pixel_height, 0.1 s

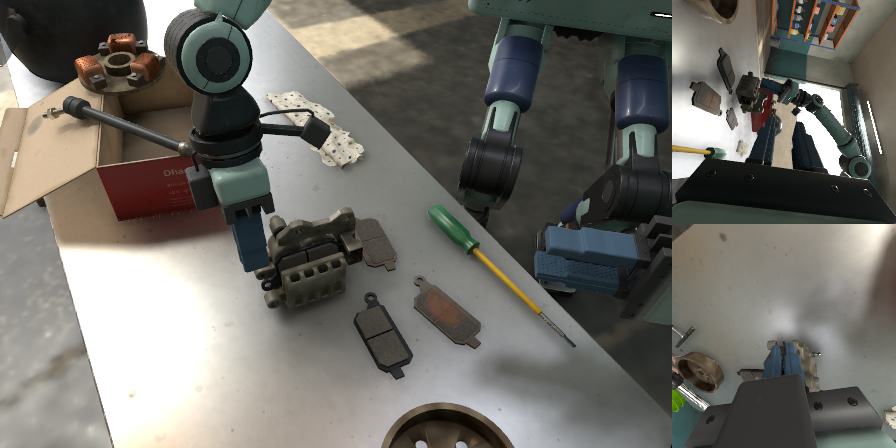R -85 464 377, 11 96 -25, -37 28 89, 8. L 211 389 319, -98 0 21, 0 -100 0, 26. Camera 529, 1 74 67, 100 -1 0

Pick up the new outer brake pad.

R247227110522499509501 L553253140
